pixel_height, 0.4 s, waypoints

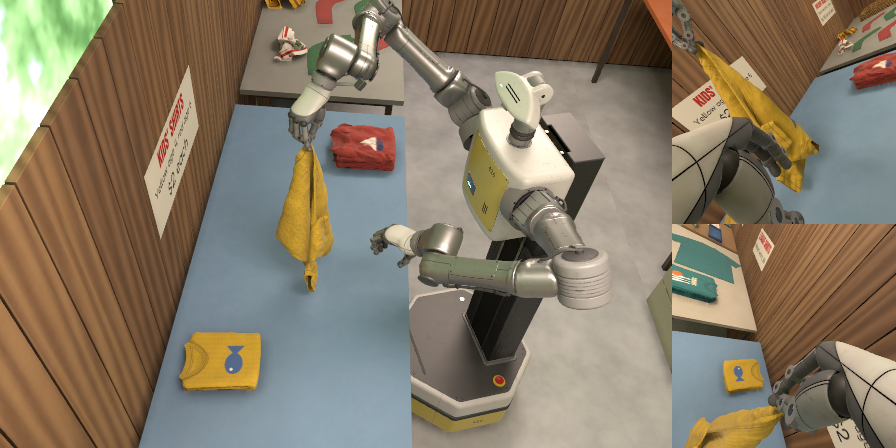R -26 1016 1193, 0 100 0, -69 0 -73, 0, tips 21 62 128, 29 62 137, 5 45 129, -11 52 132. L 204 1246 1018, -12 99 12, 71 17 -68, 49, tips 13 -18 134, 25 -84 135, 7 -84 135, -12 -84 131. Base. Camera 1590, 3 74 67, 100 -4 0

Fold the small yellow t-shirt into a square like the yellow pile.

R308141575500501500500t502525482i491471486m500499499r500501500 L392253344500500500499t499500500i500500500m500500500r500500500 B500501500
